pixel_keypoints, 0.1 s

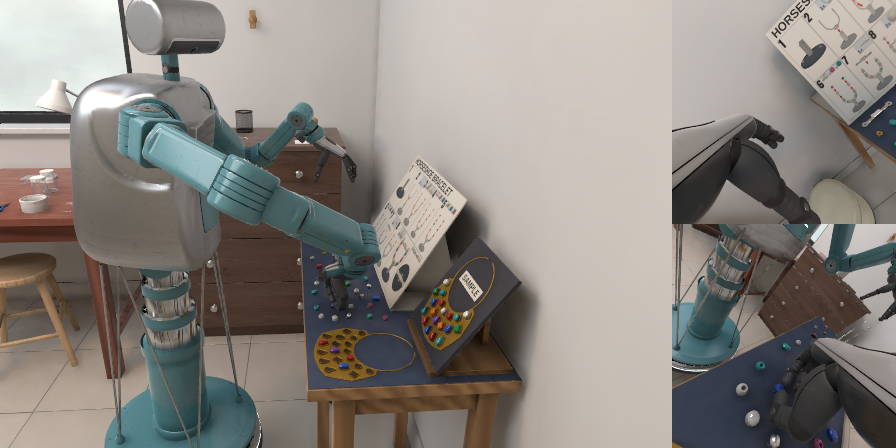R -1 189 1109, -1 93 36, -34 -35 87, 1, tips 18 34 105, 19 57 107, 6 43 72. L -6 -144 1547, -1 93 36, -100 2 -8, 96, tips 15 12 123, 21 -106 124, 4 -106 125. Base. Camera 581, 2 -93 -36

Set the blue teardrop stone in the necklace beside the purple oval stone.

R499542480499617483497612478t501502499i501496499m500500497 L498376500
